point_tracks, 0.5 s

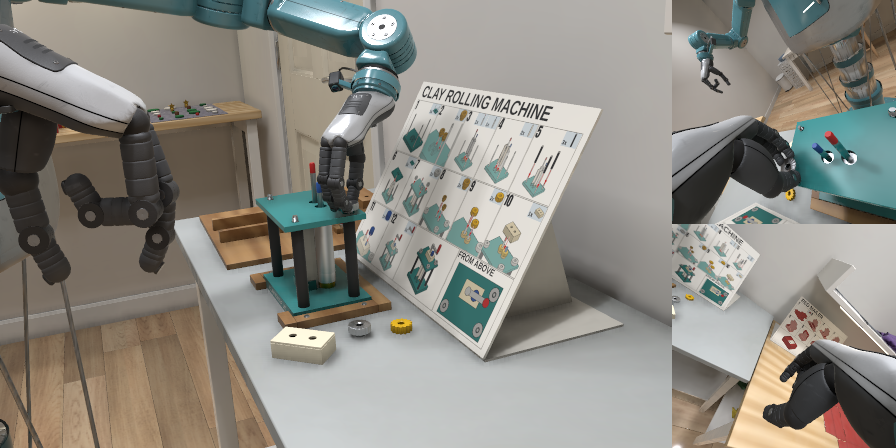R -137 18 420, 8 95 29, 99 -9 4, 24, tips 15 19 125, 15 74 125, 6 43 74. L 15 -33 933, 4 97 24, 48 -23 84, 18, tips 17 -32 124, 24 -65 125, 6 -67 125. Base. Camera 393, -8 -95 -29
0: (63.2, 44.8, 0.385)
1: (63.6, 257.7, 0.420)
2: (139.9, 250.6, 0.421)
3: (0.015, 0.019, 0.125)
4: (0.015, 0.074, 0.125)
5: (0.006, 0.043, 0.074)
10: (343.2, 104.7, 0.903)
11: (353.4, 194.6, 0.949)
12: (339.6, 200.6, 0.916)
13: (0.017, -0.032, 0.124)
14: (0.024, -0.065, 0.125)
15: (0.006, -0.067, 0.125)
base: (0.000, 0.000, 0.000)

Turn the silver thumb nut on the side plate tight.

0: (63.0, 44.9, 0.385)
1: (63.2, 257.9, 0.419)
2: (140.0, 250.6, 0.421)
5: (0.006, 0.044, 0.074)
10: (345.1, 103.8, 0.901)
11: (353.2, 195.2, 0.940)
12: (341.5, 198.4, 0.923)
13: (0.018, -0.063, 0.110)
14: (0.021, -0.048, 0.119)
15: (0.006, -0.051, 0.119)
